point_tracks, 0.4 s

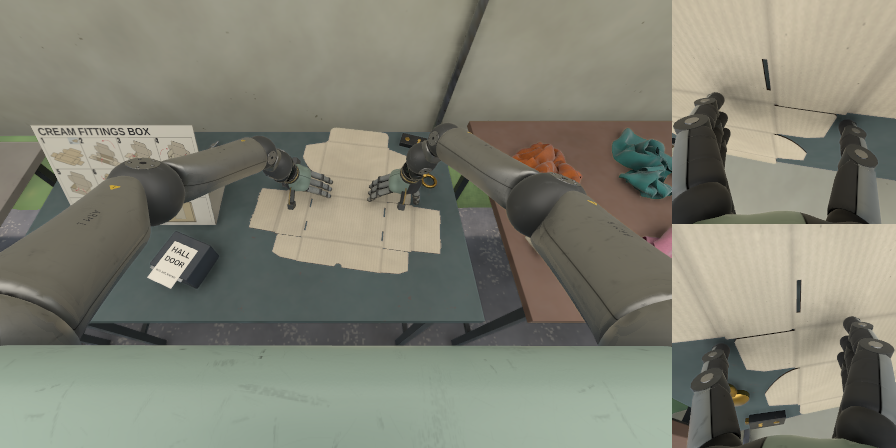R 185 -88 953, -12 31 94, -98 -19 -6, 126, tips 0 -75 145, 23 74 147, 0 74 147, -23 74 147. L -95 -123 973, 23 11 97, -96 -12 24, 126, tips 0 76 145, 23 -74 147, 0 -74 147, -23 -74 147. Base. Head 0 60. Camera 1612, 0 -50 -87
0: (405.6, 178.4, 0.840)
1: (414.9, 199.9, 0.957)
2: (370.6, 190.9, 0.949)
3: (0.000, -0.075, 0.145)
4: (0.023, 0.074, 0.147)
5: (0.000, 0.074, 0.147)
6: (-0.023, 0.074, 0.147)
10: (292.5, 175.5, 0.857)
11: (285.3, 183.4, 0.991)
12: (327.4, 187.3, 0.955)
13: (0.000, 0.076, 0.145)
14: (0.023, -0.074, 0.147)
15: (0.000, -0.074, 0.147)
16: (-0.023, -0.074, 0.147)
base: (0.000, 0.000, 0.000)
head: (0.001, 1.048)

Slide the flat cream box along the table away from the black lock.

0: (403.8, 184.1, 0.834)
1: (413.1, 205.3, 0.952)
2: (368.5, 196.4, 0.942)
10: (293.4, 181.3, 0.849)
11: (285.8, 189.1, 0.983)
12: (328.4, 192.9, 0.948)
